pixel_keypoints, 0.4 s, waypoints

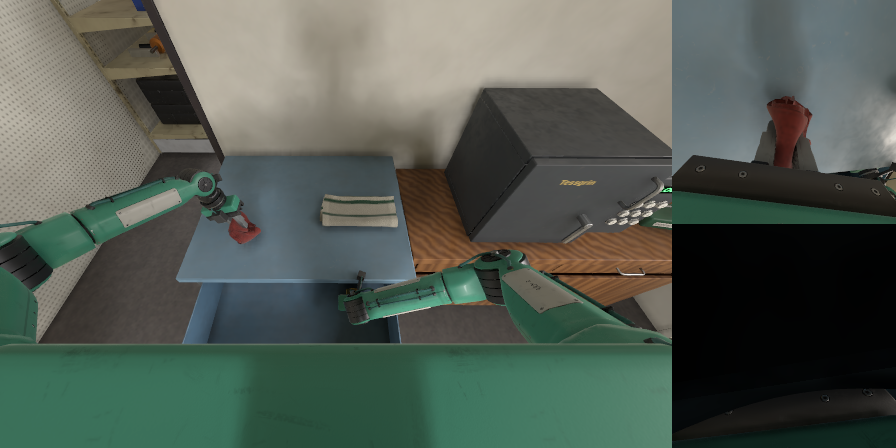R 64 275 913, 0 16 99, 100 1 -1, 79. L -321 5 831, 28 56 78, 96 -16 -22, 18. Base. Head 0 54. Camera 1570, 0 -58 -81

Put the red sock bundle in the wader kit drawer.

R523618316504608342535608342 L370535353401564370393566368 B500500500
